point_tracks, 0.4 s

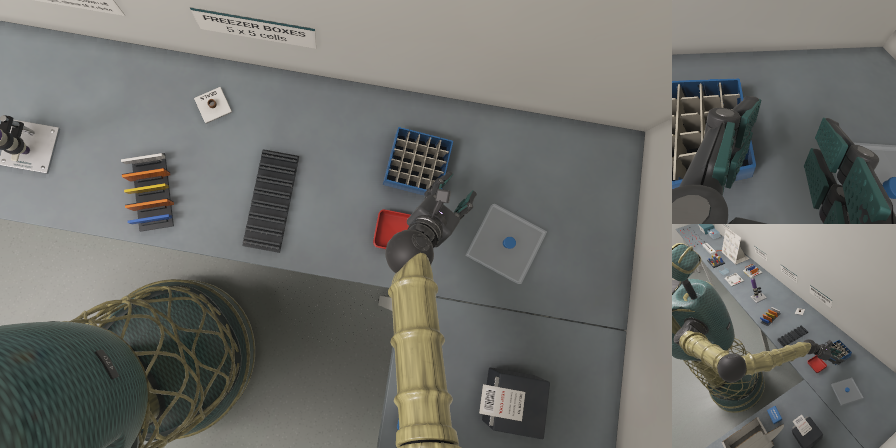R 252 -67 1007, 52 -52 68, 76 65 -7, 52. Camera 1907, 1 -13 -99
0: (431.6, 220.9, 0.926)
1: (439.8, 180.9, 1.010)
2: (465.8, 202.6, 1.005)

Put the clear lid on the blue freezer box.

0: (454.2, 237.7, 0.927)
1: (474.8, 202.7, 1.007)
2: (493.4, 231.2, 1.000)
